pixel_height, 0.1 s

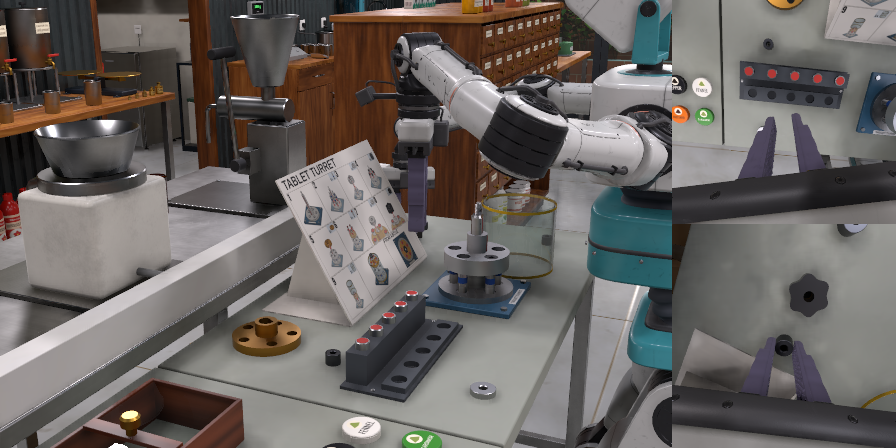R 157 588 1818, -1 99 -13, 100 0 -5, 25. L 123 366 1216, 0 100 0, 20 0 98, 23. Base. Camera 614, 0 29 96, 100 2 0

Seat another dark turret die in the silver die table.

R406233034500500500475 B500500500
